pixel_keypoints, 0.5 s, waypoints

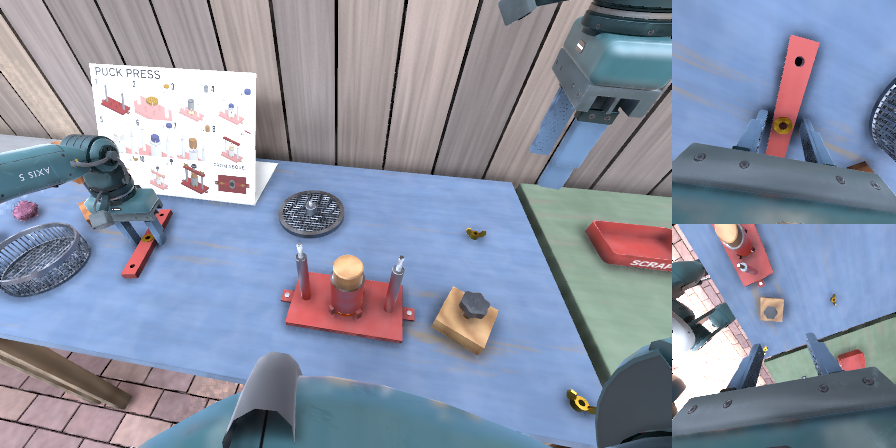R 235 -72 316, 1 71 71, 33 -67 67, 60. L -412 32 626, 0 71 70, -100 2 -2, 46. Base. Camera 1329, 0 -71 -71

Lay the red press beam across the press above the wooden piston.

R786209499 L284456500303520500322519499 B500500500
